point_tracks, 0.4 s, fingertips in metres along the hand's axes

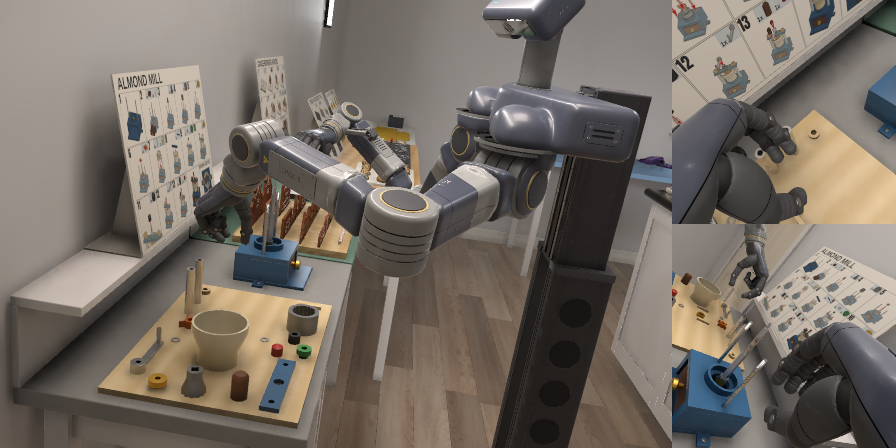R -73 -129 1535, -38 90 -20, -32 -33 -89, 20, tips 15 30 124, 21 64 125, 4 64 125, -12 65 122, -28 67 109. L -187 22 1139, 14 83 55, 89 14 -44, 32, tips 15 -24 124, 24 -70 125, 7 -71 125, -10 -40 65, -21 -39 59. Base. Camera 549, 13 -95 -29
0: (324.1, 127.7, 1.558)
1: (308.4, 173.6, 1.552)
2: (302.5, 167.1, 1.517)
3 thumb: (0.015, 0.030, 0.124)
4 index: (0.021, 0.064, 0.125)
5 middle: (0.004, 0.064, 0.125)
6 ring: (-0.012, 0.065, 0.122)
7 little: (-0.028, 0.067, 0.109)
10: (216.7, 177.9, 1.074)
11: (244.1, 237.1, 1.128)
12: (221.0, 232.7, 1.151)
13 thumb: (0.015, -0.024, 0.124)
14 index: (0.024, -0.070, 0.125)
15 middle: (0.007, -0.071, 0.125)
16 ring: (-0.010, -0.040, 0.065)
17 little: (-0.021, -0.039, 0.059)
base: (0.000, 0.000, 0.000)

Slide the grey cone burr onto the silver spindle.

3 thumb: (0.015, 0.029, 0.124)
5 middle: (0.004, 0.065, 0.125)
10: (205.7, 209.9, 0.988)
11: (234.7, 271.8, 1.046)
12: (207.4, 265.5, 1.067)
13 thumb: (0.015, -0.021, 0.125)
14 index: (0.024, -0.072, 0.125)
15 middle: (0.007, -0.072, 0.125)
16 ring: (-0.010, -0.040, 0.066)
